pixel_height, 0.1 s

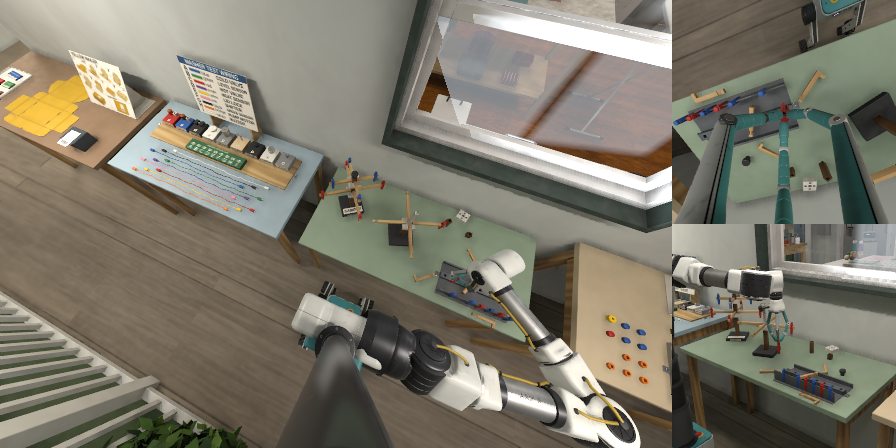R 517 976 150, 1 100 0, -29 0 96, 8, tips 0 -9 199, 9 6 199, -10 6 199. Base. Camera 1178, -1 92 38, 100 1 0

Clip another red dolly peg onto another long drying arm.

R447266240499444500492t500510497i486492494m514492494 B500500500
